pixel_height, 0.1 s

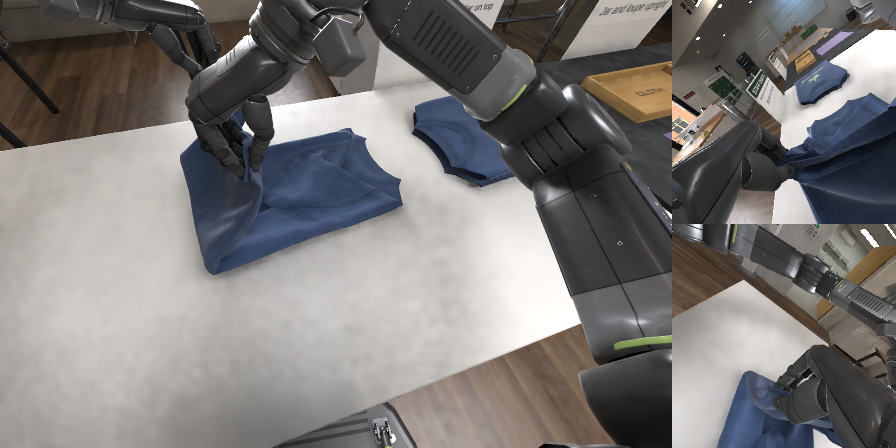R -112 247 258, -8 100 -2, -97 -9 -23, 1, tips 14 34 124, 21 50 126, 5 50 127, -13 48 122, -28 49 110. L -202 246 465, 22 97 14, -82 26 -52, 0, tips 16 -41 125, 22 -54 126, 4 -49 126, -13 -47 122, -28 -49 109. Base. Head -9 46. Camera 449, 2 82 57, 100 -2 0

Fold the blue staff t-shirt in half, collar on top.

R240164202500500500499t506543477i497476487m500485492r501500500l500500500 L209075202500500500500t505458475i497525487m502512493l500500500 B513457499 E499500
